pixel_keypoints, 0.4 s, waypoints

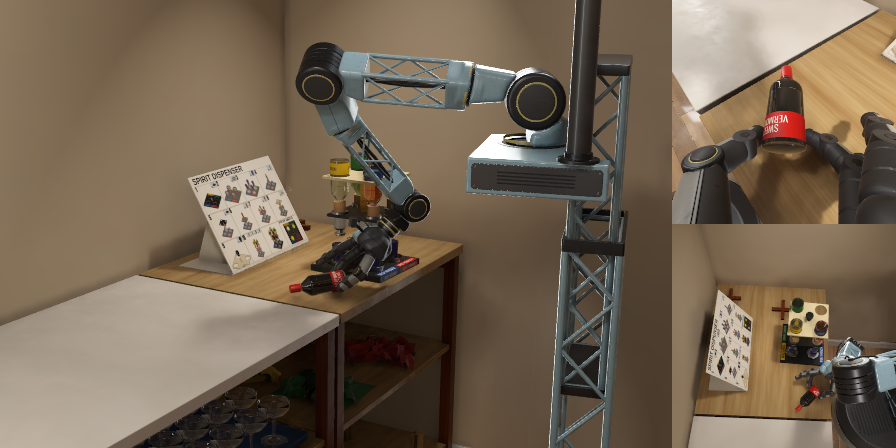R 9 150 2654, -68 73 -2, -30 -26 92, 46, tips 0 -35 175, 30 106 171, 0 34 177, -30 108 170. Base. Camera 827, 1 -97 -24

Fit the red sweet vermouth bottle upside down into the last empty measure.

R533476490507533495497518486t500532488i500493504m500451478r500491506
